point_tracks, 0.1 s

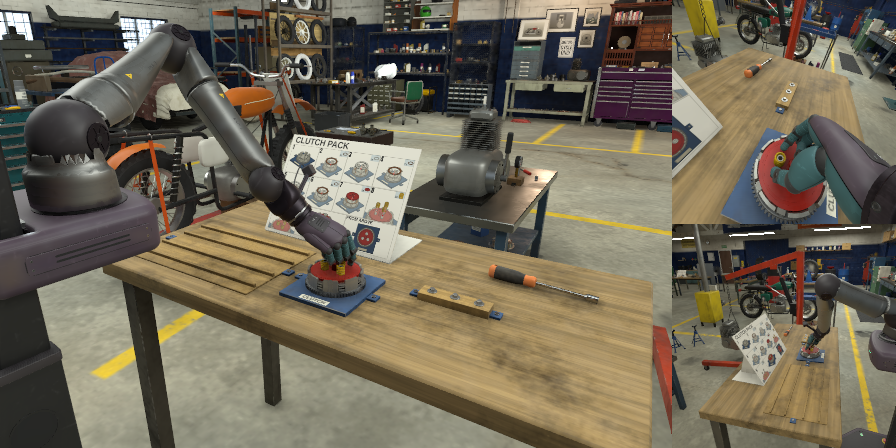R 12 77 1041, 24 73 64, 84 18 -51, 16, tips 15 25 124, 15 69 125, 7 44 67, -10 41 60, -22 40 54. Base. Camera 489, 0 -94 -34
0: (326.7, 218.2, 0.964)
1: (333.4, 255.9, 1.050)
2: (347.2, 259.4, 1.032)
3: (0.015, 0.025, 0.124)
4: (0.015, 0.069, 0.125)
5: (0.007, 0.044, 0.067)
6: (-0.010, 0.041, 0.060)
7: (-0.022, 0.040, 0.054)
base: (0.000, 0.000, 0.000)

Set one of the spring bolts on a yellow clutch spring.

0: (326.3, 217.5, 0.963)
1: (333.3, 255.4, 1.049)
2: (346.6, 258.7, 1.031)
4: (0.015, 0.068, 0.126)
5: (0.007, 0.044, 0.073)
6: (-0.010, 0.041, 0.062)
7: (-0.021, 0.039, 0.057)
